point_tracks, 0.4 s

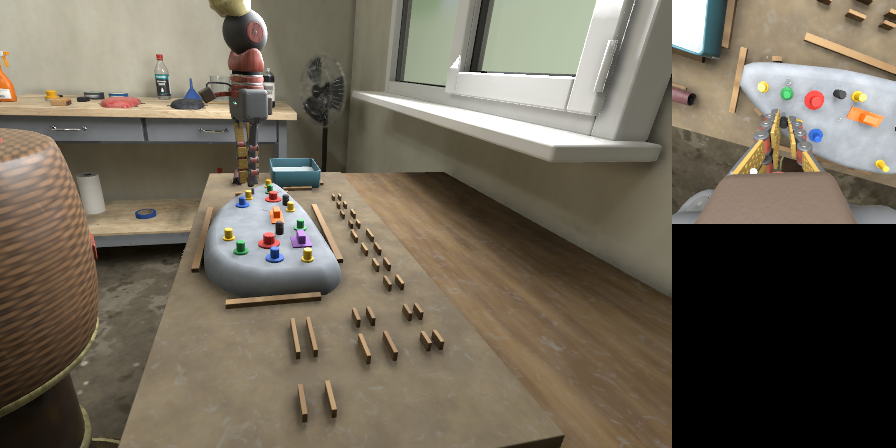R -186 -108 812, -5 92 40, 54 36 -76, 11. Base. Camera 326, 5 -92 -39
0: (247.5, 117.2, 0.764)
1: (247.2, 171.9, 0.823)
2: (252.5, 175.6, 0.800)
base: (0.000, 0.000, 0.000)

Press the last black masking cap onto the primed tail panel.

0: (248.6, 117.4, 0.766)
1: (249.1, 172.6, 0.821)
2: (252.5, 174.9, 0.806)
